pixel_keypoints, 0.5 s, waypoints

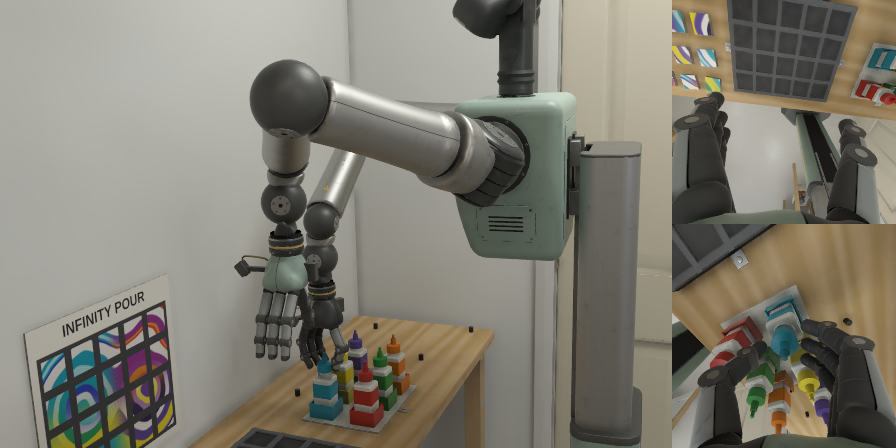R -22 299 1651, 5 98 20, -69 -11 72, 39, tips 0 -29 145, 23 28 147, 0 28 146, -23 27 147. L -77 191 1310, 4 98 20, 37 -20 91, 126, tips 0 76 145, 23 -74 147, 0 -74 147, -23 -74 147. Base. Camera 1575, -4 -98 -20

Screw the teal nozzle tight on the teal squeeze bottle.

R485625498493707504483701493t500508500i500491500m500492500r500491500 L451563500472643500436685500 B500500500
